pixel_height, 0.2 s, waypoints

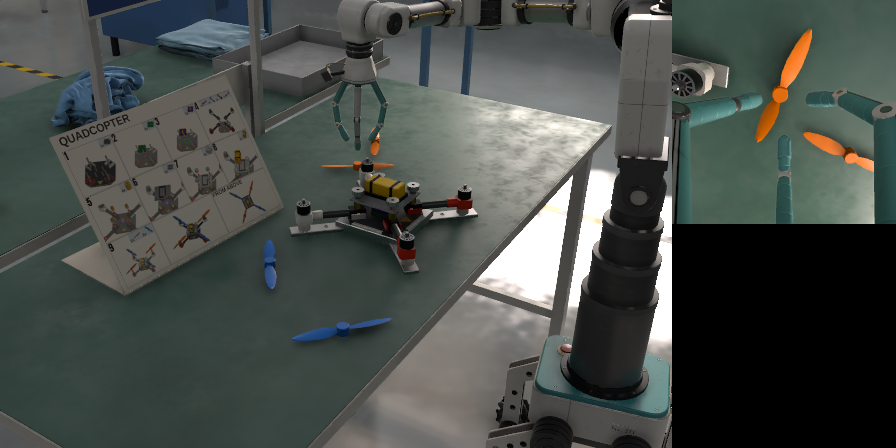R 50 745 1742, 0 100 0, 8 0 100, 53, tips 0 -33 200, 29 16 199, -28 17 199. Base. Camera 817, 0 49 87, 100 0 0

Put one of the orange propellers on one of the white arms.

R357139071500500500498t500503500i498499500m502498500 B500500500
